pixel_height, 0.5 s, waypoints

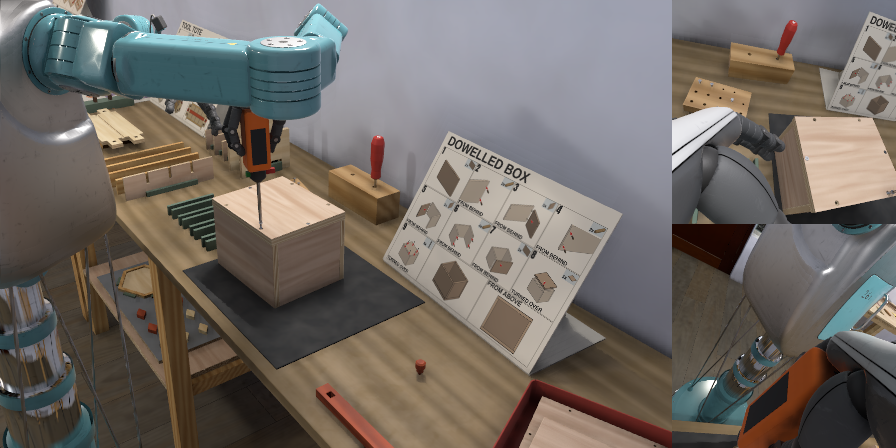R -132 428 1054, -5 99 -10, -99 -6 -11, 34, tips 2 21 122, 21 68 124, 5 72 127. L -278 452 1268, 28 52 -81, -65 -51 -56, 96, tips 16 13 123, 21 -104 125, 4 -106 126. Base. Camera 739, 1 48 88, 100 -1 0

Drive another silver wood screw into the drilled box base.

R256156294499501501485t515536489i500484494m500479492 L194117287500500500499t500500500i500498500m500500500 B500500500
